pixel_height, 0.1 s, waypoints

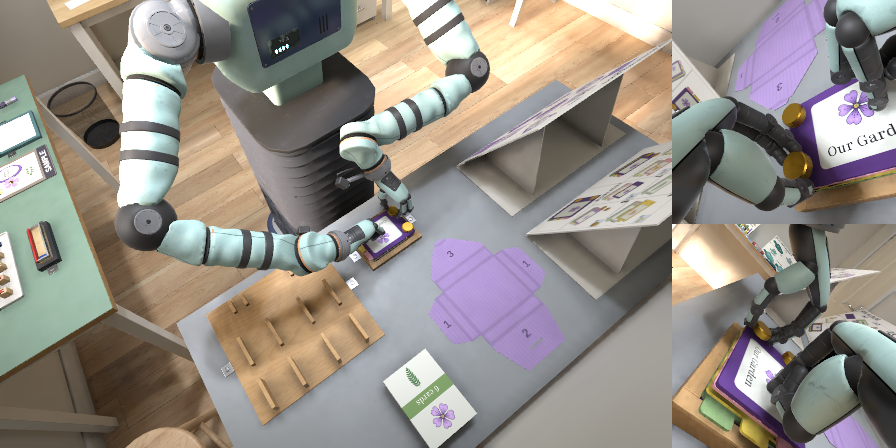R 18 787 412, 37 91 21, 79 -42 45, 0, tips 18 37 68, 14 42 105, 5 37 63. L 69 781 481, 0 100 0, -85 0 52, 21, tips 13 -19 105, 21 -53 106, 6 -53 105. Base. Camera 819, -8 86 50, 100 9 0

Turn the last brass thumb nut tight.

R373238029500500500500t500501500i500503500m500500500 L393209038500507500483t501490498i500502500m499503498 B500500500
